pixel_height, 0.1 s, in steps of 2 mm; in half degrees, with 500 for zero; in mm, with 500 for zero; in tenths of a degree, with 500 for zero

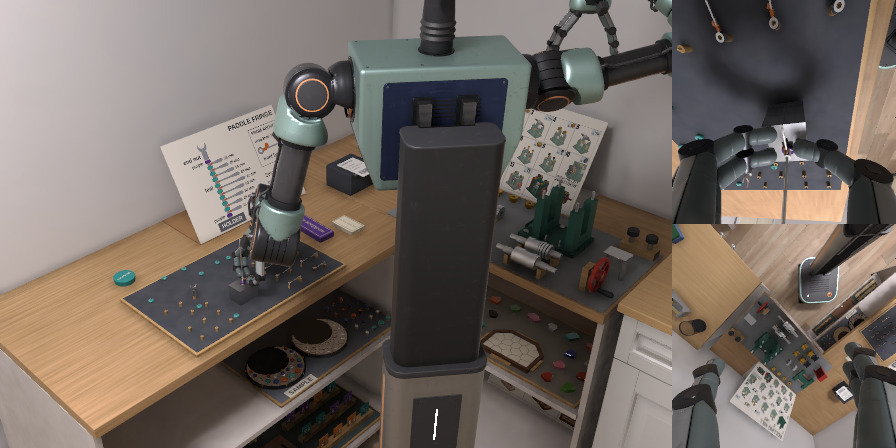R 554 595 1714, 0 100 0, -99 0 -12, 126, tips 0 -75 146, 12 74 147, -12 74 147. L -230 1186 1654, -29 95 -11, 54 6 -84, 14, tips 0 16 130, 12 -15 131, -12 -14 131. Base. Camera 2066, 0 52 85, 100 0 0

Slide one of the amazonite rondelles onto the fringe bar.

R581049736 L244277443500500500499t500500500i500500499m500500500 B500500500
